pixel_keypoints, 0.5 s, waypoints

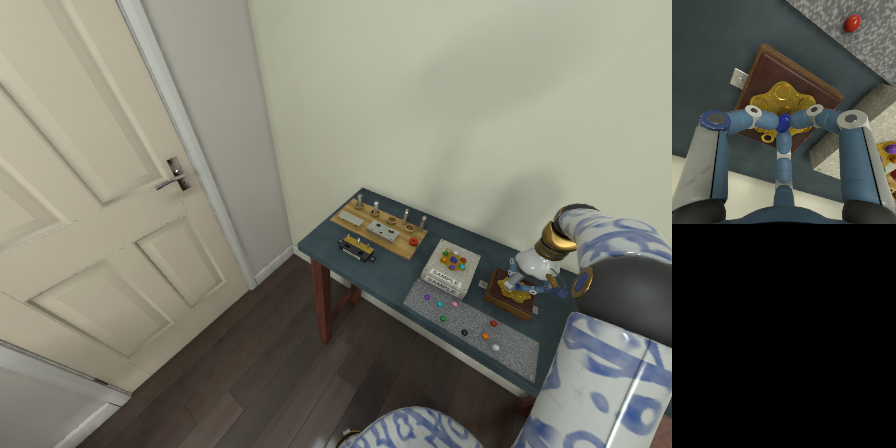R 510 177 677, -1 73 68, -80 -41 43, 15, tips 0 -15 133, 14 7 133, -13 7 133. Base. Camera 647, 0 -73 -69

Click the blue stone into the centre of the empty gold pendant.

R701555506680597511672591501t500514490i480489484m519488483 B500500500
